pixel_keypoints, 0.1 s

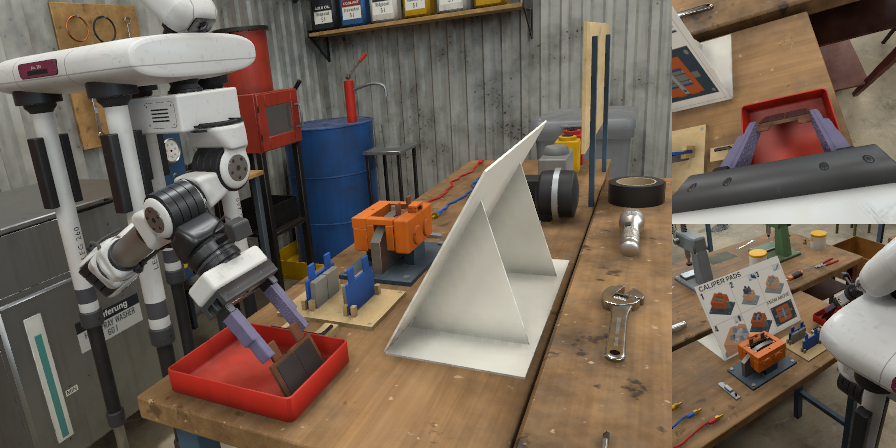R -71 147 719, 66 75 -11, -48 29 -83, 71. Base. Camera 400, -11 -96 -28

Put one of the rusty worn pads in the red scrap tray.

R385578510452666514418710528 B500500500
